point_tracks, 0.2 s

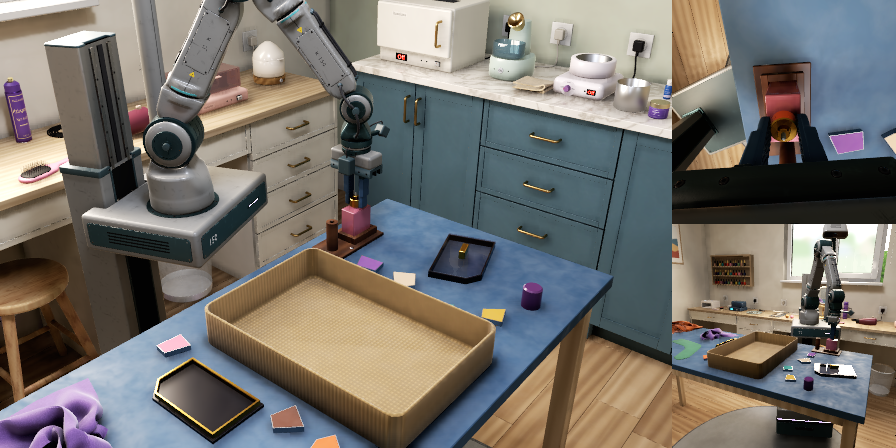R 46 -55 1585, 1 89 46, 77 28 -57, 27. Base. Camera 783, -1 -89 -46
0: (355.3, 149.3, 1.530)
1: (347.1, 196.0, 1.598)
2: (363.4, 201.5, 1.572)
base: (0.000, 0.000, 0.000)

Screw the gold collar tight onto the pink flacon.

0: (355.1, 149.5, 1.530)
1: (353.1, 197.2, 1.594)
2: (356.7, 200.6, 1.577)
